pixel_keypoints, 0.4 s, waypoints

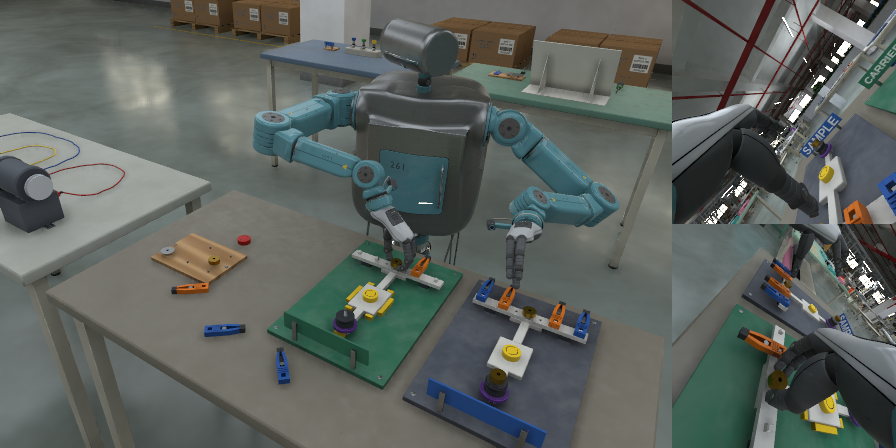R 147 89 1221, -3 86 51, 61 42 -67, 29, tips 15 25 124, 24 68 125, 7 69 126. L 370 114 1034, -15 96 -24, 38 28 88, 96, tips 15 12 123, 21 -106 124, 4 -106 125. Base. Camera 748, 2 -86 -51

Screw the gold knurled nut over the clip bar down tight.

R564491500547550492570557508t500499500i500501500m500502499 L680497500i500500500m500500500
